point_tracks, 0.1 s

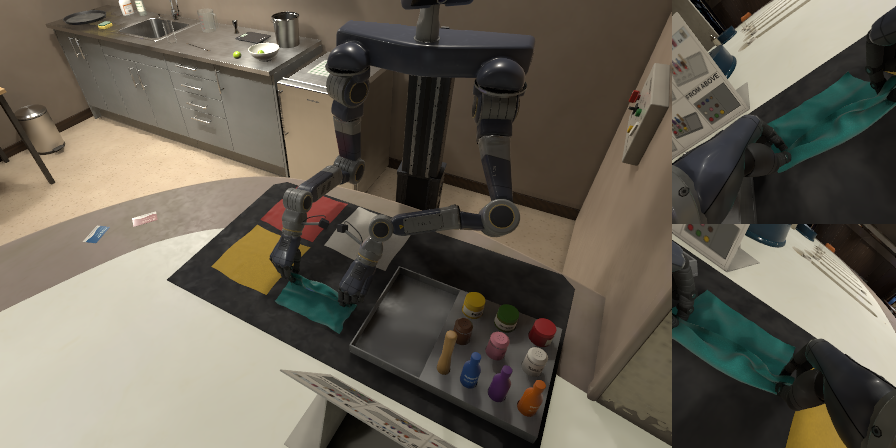R -127 163 1270, 13 78 61, -49 59 -64, 0, tips 14 40 123, 17 53 123, 7 45 63, -10 43 56, -22 42 51. L 33 215 1202, -7 71 70, 52 -57 63, 0, tips 15 -50 123, 15 -65 125, 7 -46 63, -10 -43 56, -22 -42 51. Base. Camera 989, -4 -74 -67
0: (284.9, 247.1, 1.196)
1: (294.9, 274.4, 1.276)
2: (291.2, 278.8, 1.263)
3: (0.014, 0.040, 0.123)
4: (0.017, 0.053, 0.123)
5: (0.007, 0.045, 0.063)
6: (-0.010, 0.043, 0.056)
7: (-0.022, 0.042, 0.051)
10: (350.8, 271.9, 1.118)
11: (348.3, 295.6, 1.209)
12: (344.8, 300.4, 1.196)
13: (0.015, -0.050, 0.123)
14: (0.015, -0.065, 0.125)
15: (0.007, -0.046, 0.063)
16: (-0.010, -0.043, 0.056)
17: (-0.022, -0.042, 0.051)
base: (0.000, 0.000, 0.000)

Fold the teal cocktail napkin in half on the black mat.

0: (284.3, 248.9, 1.196)
1: (294.9, 275.2, 1.278)
2: (291.2, 279.8, 1.266)
3: (0.018, 0.060, 0.114)
4: (0.021, 0.034, 0.114)
5: (0.007, 0.044, 0.064)
7: (-0.021, 0.041, 0.052)
10: (350.0, 273.4, 1.116)
11: (348.2, 295.9, 1.209)
12: (344.6, 300.9, 1.197)
13: (0.017, -0.063, 0.118)
14: (0.017, -0.048, 0.119)
15: (0.007, -0.045, 0.063)
17: (-0.021, -0.042, 0.051)
